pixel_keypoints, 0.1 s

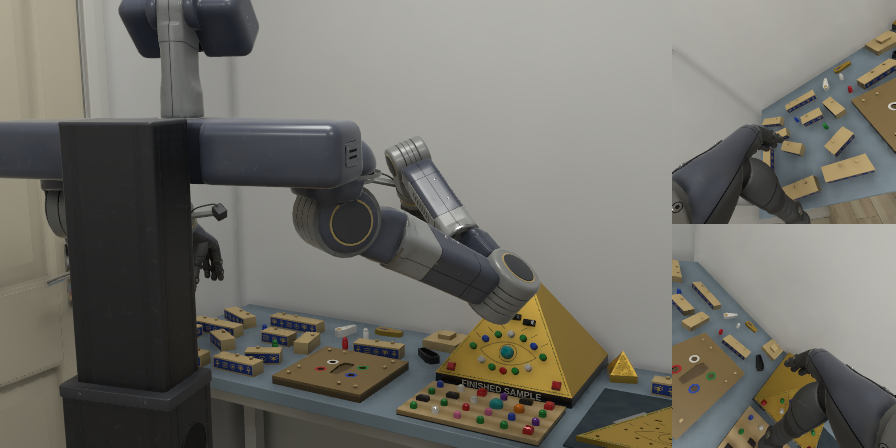R 154 68 1572, 1 98 18, 33 -17 93, 96, tips 15 -12 123, 21 106 124, 4 106 125, -13 107 122, -28 104 102. L -280 123 1731, 1 98 18, -33 17 -93, 96, tips 15 12 123, 21 -106 124, 4 -106 125, -13 -107 122, -28 -104 102. Base. Camera 1423, -2 -98 -18

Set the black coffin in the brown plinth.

R578460500570560500584541500 L367502500356594500382575500 B549490505
